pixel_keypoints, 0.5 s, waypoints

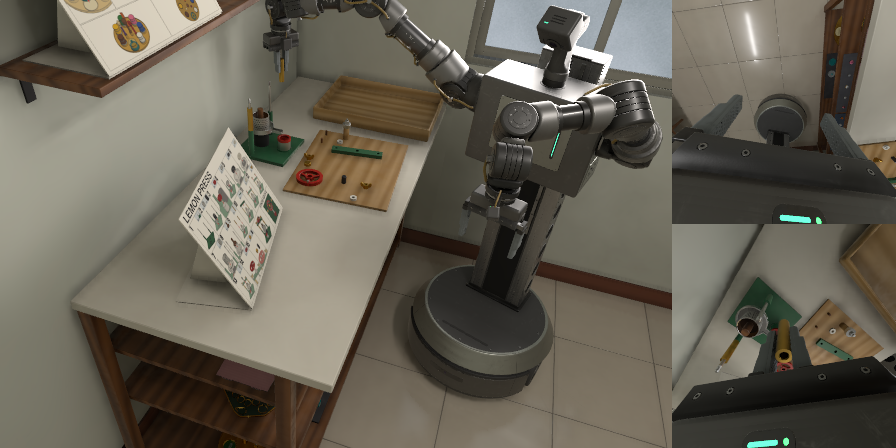R -186 -532 1844, -5 78 62, 82 -32 47, 18. L 340 38 1217, -5 78 62, -79 -41 46, 110. Base. Camera 1001, 5 -78 -62

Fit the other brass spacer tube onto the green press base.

R435208494433262497439261492 L662459500 B500500500
